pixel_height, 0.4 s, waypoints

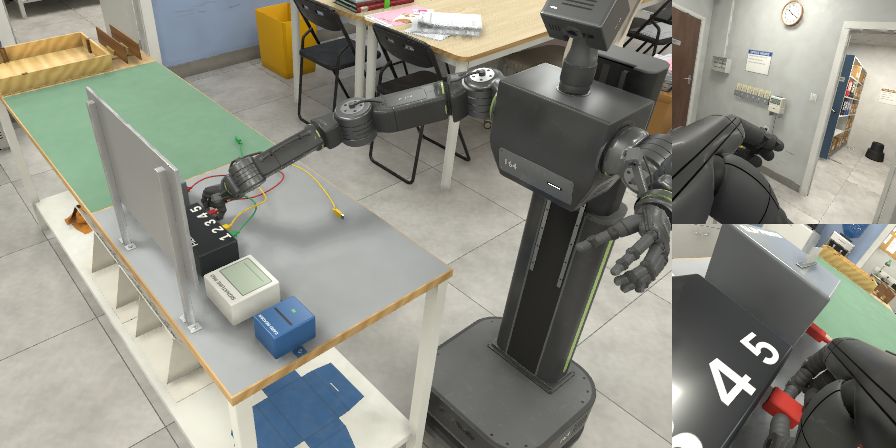R -313 887 1225, -20 98 -4, -69 -11 72, 3, tips 14 28 90, 15 50 93, 5 38 53, -8 36 47, -19 35 43. L 363 513 615, -86 46 -23, -8 32 95, 81, tips 13 10 103, 18 -89 104, 3 -89 105, -11 -90 102, -24 -88 86. Base. Camera 912, 0 60 80, 100 -1 0

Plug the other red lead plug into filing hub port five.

R211216026500499500503t500497500i500502500m500500500r500500500l500500500 L600259398500500500500 B500500500
